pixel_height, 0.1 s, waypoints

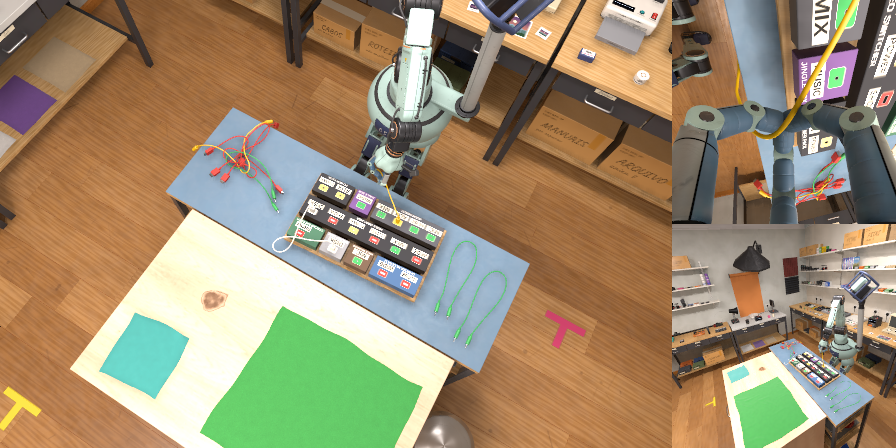R 170 1503 787, -21 97 -10, -86 -23 -44, 0, tips 0 -6 132, 5 2 133, -5 2 133. Base. Camera 1626, 2 92 38, 100 -2 0

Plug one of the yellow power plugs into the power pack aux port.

R375172131502498496528t500522480i471484465m528484466 B500500500
